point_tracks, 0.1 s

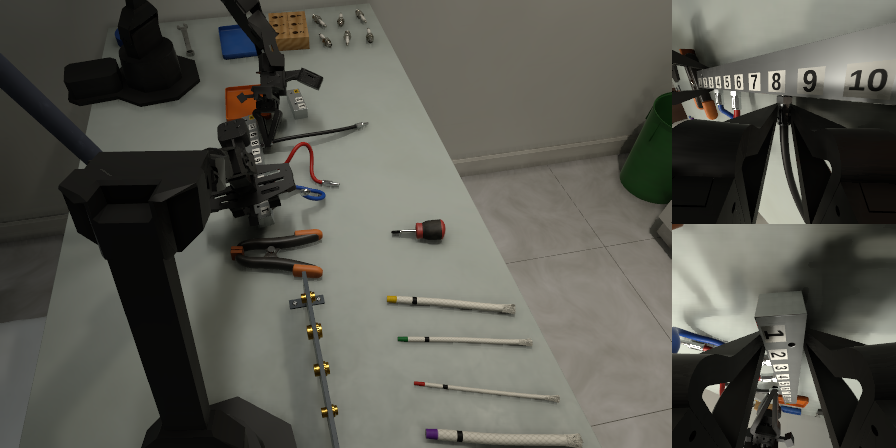R -135 -33 883, 8 26 96, -96 26 2, 30. L -136 -170 994, 2 99 17, 0 -17 99, 10. Camera 672, 0 -65 -76
0: (243.6, 182.9, 0.767)
1: (274.3, 201.4, 0.882)
2: (247.9, 208.6, 0.883)
10: (265.6, 79.4, 0.974)
11: (269.5, 140.0, 1.009)
12: (267.5, 140.0, 0.979)

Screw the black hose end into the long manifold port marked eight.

0: (243.7, 182.9, 0.767)
1: (273.3, 201.6, 0.883)
2: (249.1, 208.2, 0.883)
10: (265.9, 80.8, 0.989)
11: (269.5, 140.8, 1.008)
12: (267.5, 139.2, 0.981)
